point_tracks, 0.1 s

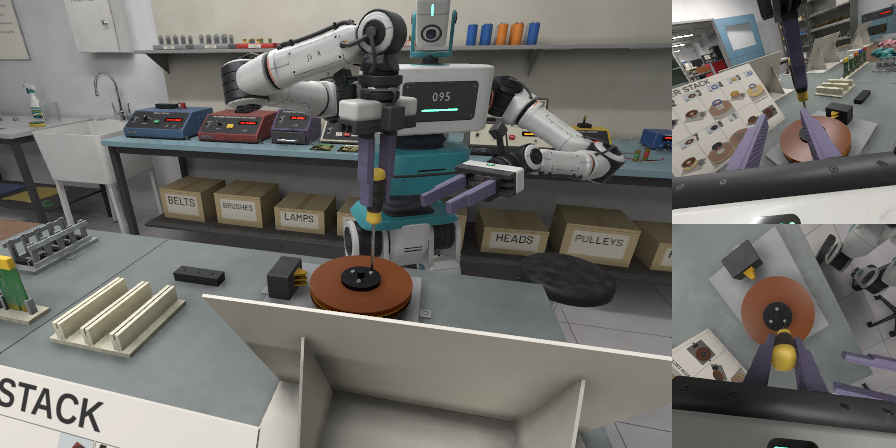R 69 -49 666, 0 91 41, 82 -23 52, 29. L 193 -40 701, -82 38 -43, -54 -25 80, 52. Base. Camera 463, -1 -91 -41
0: (377.1, 126.9, 0.617)
1: (363.2, 198.3, 0.653)
2: (384.3, 193.0, 0.678)
10: (480.1, 180.3, 0.753)
11: (424.3, 197.5, 0.729)
12: (453.7, 205.5, 0.672)
base: (0.000, 0.000, 0.000)

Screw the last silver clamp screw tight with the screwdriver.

0: (377.3, 126.5, 0.619)
1: (370.2, 198.6, 0.650)
2: (378.1, 192.1, 0.682)
10: (480.1, 180.4, 0.753)
11: (424.3, 197.5, 0.730)
12: (453.6, 205.5, 0.672)
